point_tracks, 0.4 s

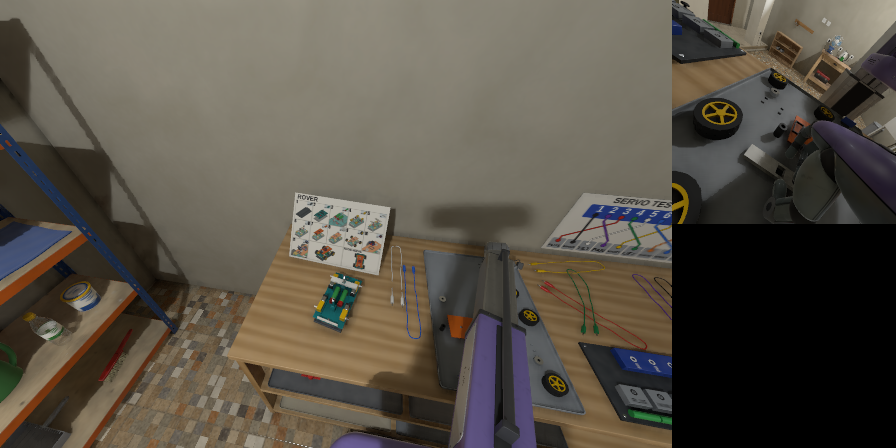R 605 325 948, 12 76 63, -19 65 -74, 15, tips 17 24 104, 18 72 106, 7 36 86, -9 31 78, -18 32 70. Base. Camera 1680, 0 -76 -65
0: (502.8, 289.4, 0.872)
1: (491.8, 303.9, 0.961)
2: (494.3, 312.1, 0.935)
3: (0.017, 0.024, 0.104)
4: (0.018, 0.072, 0.106)
5: (0.007, 0.036, 0.086)
6: (-0.009, 0.031, 0.078)
7: (-0.018, 0.032, 0.070)
base: (0.000, 0.000, 0.000)

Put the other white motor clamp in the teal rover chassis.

0: (501.5, 291.0, 0.879)
1: (490.7, 305.4, 0.968)
2: (493.2, 313.4, 0.943)
4: (0.018, 0.072, 0.105)
6: (-0.009, 0.031, 0.077)
